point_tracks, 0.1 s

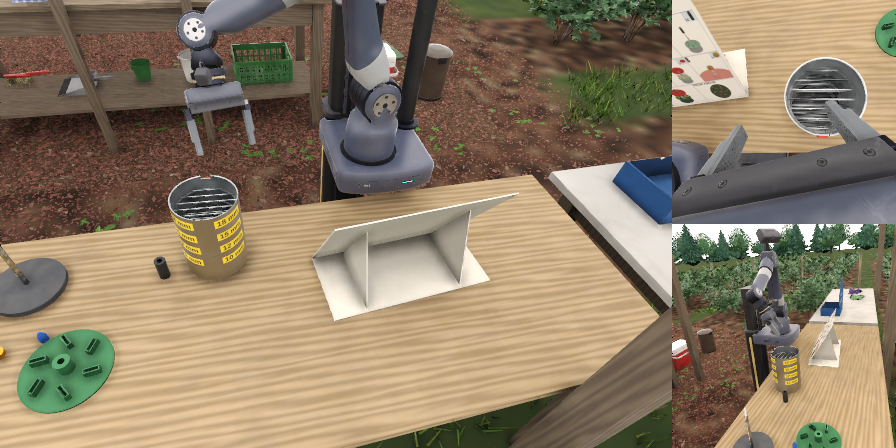R -237 -172 888, 17 93 31, -89 28 -36, 103. Base. Camera 835, 5 -70 -72
0: (210.6, 85.4, 0.850)
1: (252.5, 137.4, 0.910)
2: (196.4, 149.3, 0.866)
base: (0.000, 0.000, 0.000)

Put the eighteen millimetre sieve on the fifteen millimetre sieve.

0: (210.5, 85.3, 0.850)
1: (254.0, 137.0, 0.911)
2: (194.6, 149.6, 0.865)
